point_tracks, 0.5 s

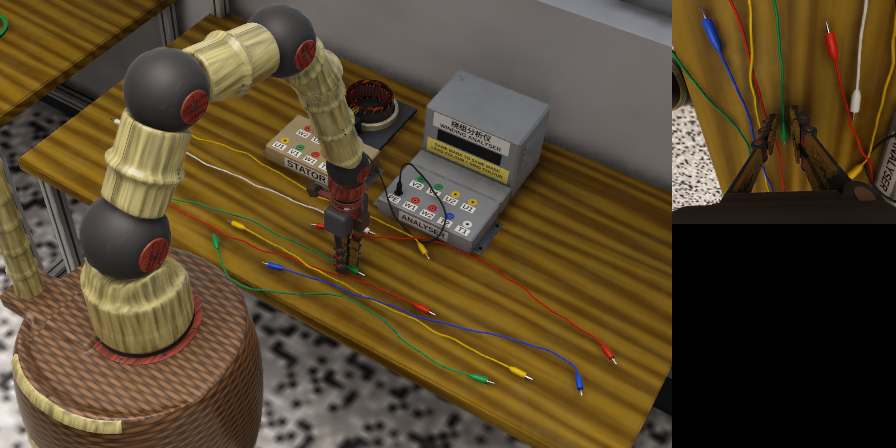R 19 78 1966, -1 68 73, 56 -60 57, 20. Base. Camera 1511, 1 -68 -73
0: (345.0, 221.2, 1.878)
1: (338.6, 265.9, 1.954)
2: (349.0, 254.1, 1.977)
base: (0.000, 0.000, 0.000)

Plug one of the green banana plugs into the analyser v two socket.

0: (348.2, 224.1, 1.876)
1: (344.3, 265.9, 1.958)
2: (349.5, 259.9, 1.970)
